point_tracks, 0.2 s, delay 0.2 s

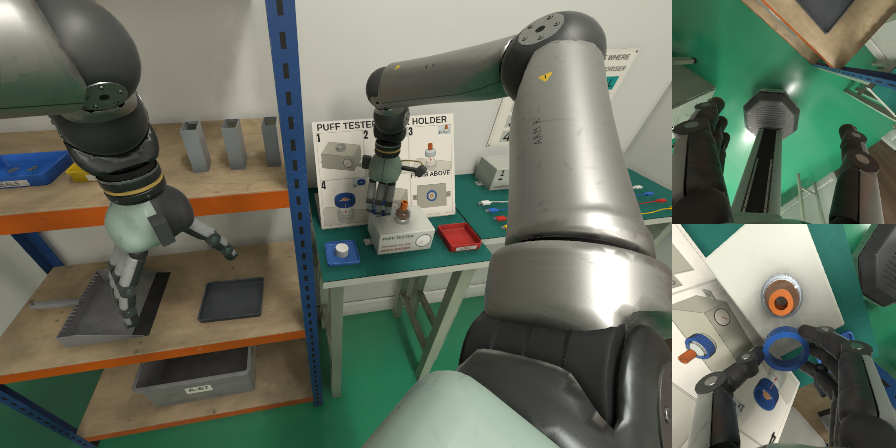R 121 -53 789, 0 77 63, -29 61 -74, 46, tips 0 -30 145, 23 25 146, 0 34 147, -23 24 146. L -223 76 428, 0 78 63, 74 -43 53, 126, tips 0 76 145, 23 -74 147, 0 -74 147, -23 -74 147. Base. Camera 567, 0 -77 -63
0: (385.0, 162.1, 0.713)
1: (382.5, 196.2, 0.814)
2: (378.1, 210.0, 0.765)
3: (0.000, -0.030, 0.145)
4: (0.023, 0.025, 0.146)
5: (0.000, 0.034, 0.147)
6: (-0.023, 0.024, 0.146)
10: (147.1, 208.7, 0.352)
11: (227.2, 251.4, 0.467)
12: (124.2, 304.6, 0.390)
13: (0.000, 0.076, 0.145)
14: (0.023, -0.074, 0.147)
15: (0.000, -0.074, 0.147)
16: (-0.023, -0.074, 0.147)
base: (0.000, 0.000, 0.000)

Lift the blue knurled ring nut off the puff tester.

0: (384.4, 169.3, 0.724)
1: (381.6, 203.3, 0.819)
2: (378.0, 214.2, 0.782)
3: (0.000, -0.006, 0.137)
4: (0.023, 0.016, 0.144)
5: (0.000, 0.014, 0.143)
6: (-0.023, 0.014, 0.144)
10: (147.0, 208.7, 0.352)
11: (227.1, 251.6, 0.467)
12: (124.0, 304.7, 0.390)
